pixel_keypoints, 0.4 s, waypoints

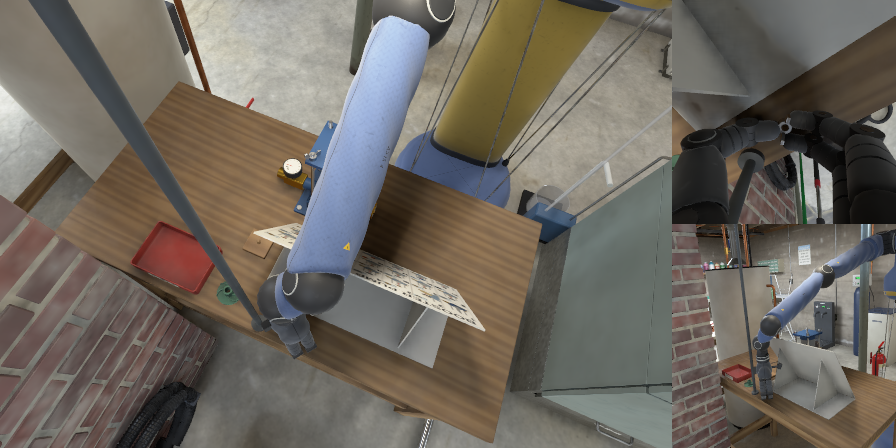R -103 231 878, -5 41 91, 53 78 -33, 5, tips 0 -16 157, 15 14 159, -15 9 159. Base. Camera 900, 6 -41 -91

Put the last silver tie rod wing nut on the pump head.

R450633478452643480455654482t500504499i500495498m500497499 B500500500
